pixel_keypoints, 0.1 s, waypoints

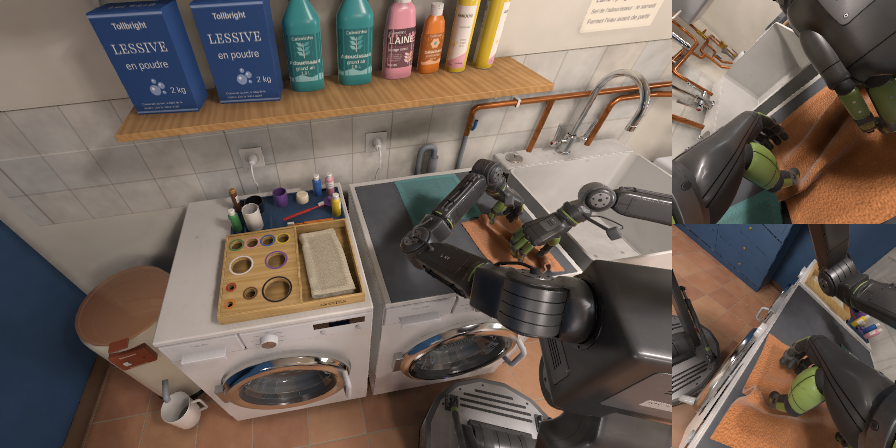R 565 93 912, 4 70 72, -98 15 -9, 45, tips 15 18 124, 21 78 125, 4 79 125, -13 76 122, -27 79 109. L 539 -15 1021, 4 70 71, -99 14 -8, 47, tips 15 -17 124, 21 -79 125, 4 -79 125, -13 -77 122, -28 -79 110. Base. Camera 788, -5 -70 -72

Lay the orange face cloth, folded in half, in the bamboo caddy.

R710503498701542497682548498t500505500i500496500m500497500r500498500l500497500 L677448498656493498672489498t500496499i500504500m500503500r500502500l500503500 B500499500
